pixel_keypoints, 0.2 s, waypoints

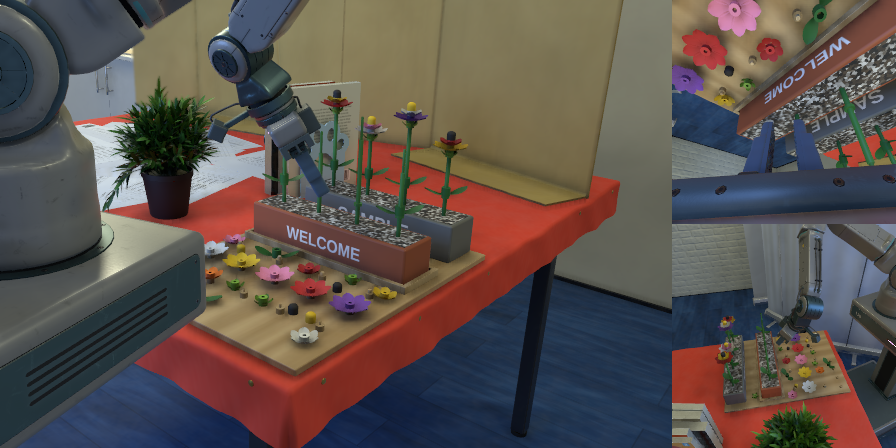R -26 -59 1012, 46 79 41, -21 -35 91, 19. Base. Camera 442, 4 -94 -34

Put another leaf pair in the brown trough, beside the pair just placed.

R419369541459474531458462531 B500500500
